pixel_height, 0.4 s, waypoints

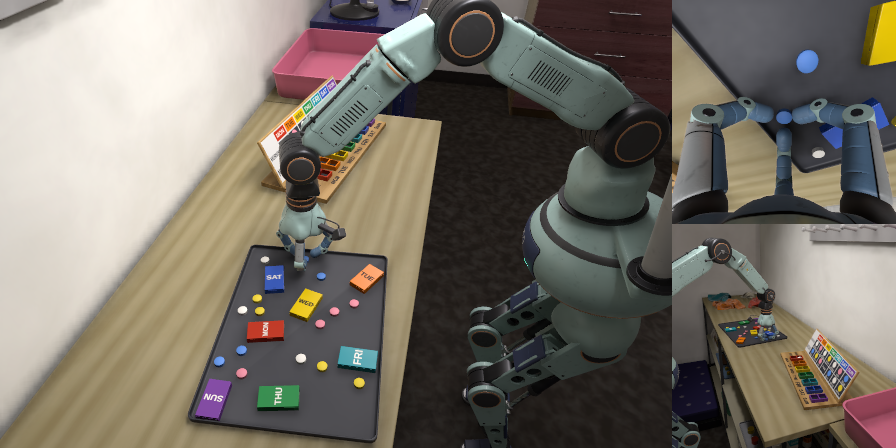R -65 732 757, 0 100 0, -91 0 -41, 24, tips 0 -22 132, 16 9 131, -16 10 131. Base. Camera 741, 0 64 77, 100 0 0

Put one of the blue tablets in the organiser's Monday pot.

R304259006500500500502t500502500i500500501m500500501
